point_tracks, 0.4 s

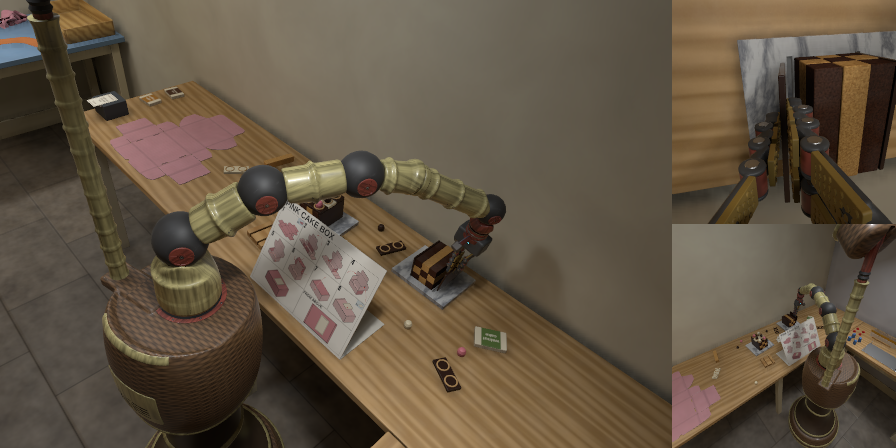R 373 135 1570, -16 63 76, -66 -64 40, 5. Base. Camera 1222, 7 -76 -65
0: (468.2, 243.3, 1.478)
1: (457.4, 269.1, 1.565)
2: (451.4, 263.6, 1.575)
base: (0.000, 0.000, 0.000)

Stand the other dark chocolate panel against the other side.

0: (465.7, 243.0, 1.485)
1: (454.5, 268.1, 1.572)
2: (449.7, 263.8, 1.580)
